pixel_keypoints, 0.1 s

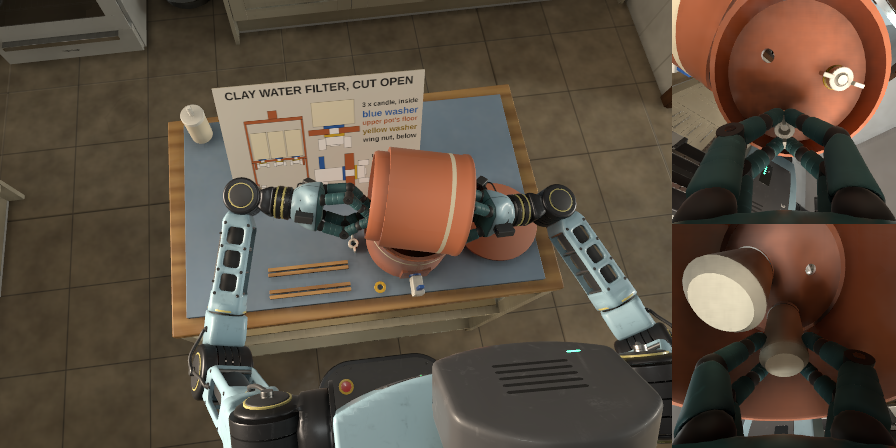R 184 -8 901, -98 11 -17, -5 66 75, 35, tips 19 -25 131, 19 26 131, -19 24 131, -19 -24 130. L 54 -19 902, 99 13 -2, 10 -83 -56, 0, tips 18 7 130, 19 -7 131, -19 -6 131, -19 8 130. Base. Camera 1941, 0 -32 -95

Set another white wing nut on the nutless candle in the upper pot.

R663481500603480506599502493t499516495i502473489m502474490r502525490 L466471500t500482490i500530480m500528481r500472482 B500500500
